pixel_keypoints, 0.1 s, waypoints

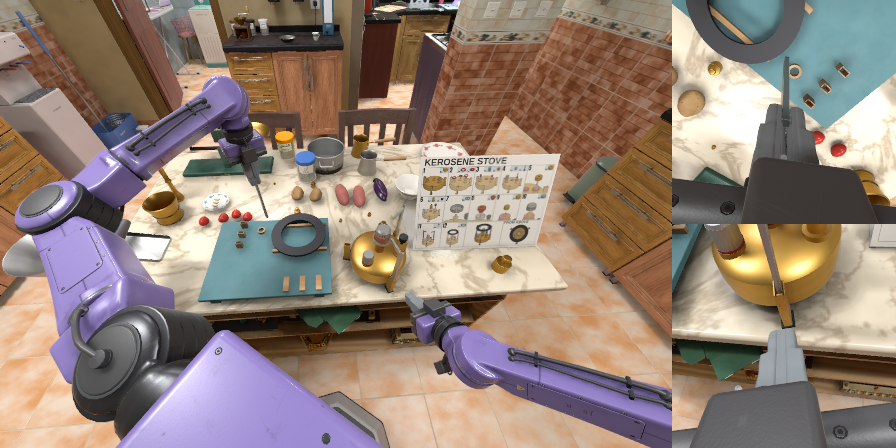R 192 193 622, -27 -21 94, 95 -24 22, 0. L -225 -123 665, 1 66 75, -82 43 -37, 5. Base. Head 31 49. Camera 700, 0 -66 -75

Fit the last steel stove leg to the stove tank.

R605655501570613501577609501 L444387479450446492456447472 B500500500 E499500
